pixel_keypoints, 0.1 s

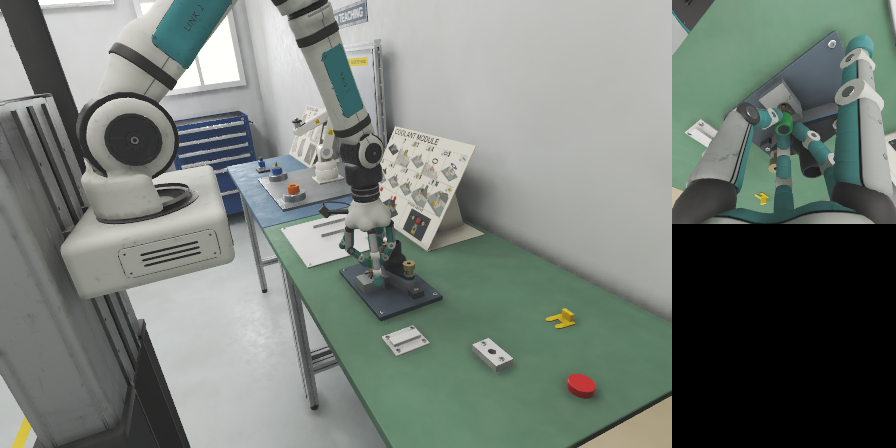R 82 80 897, 12 91 40, 92 -25 29, 17, tips 0 -17 146, 98 -32 141, 10 14 146, -10 13 147, -89 -29 145. Base. Camera 515, -11 -91 -40

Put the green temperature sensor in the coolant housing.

R530481503530555505539551500t500509495i502499498m496494497r505493496l500500500 B500500500
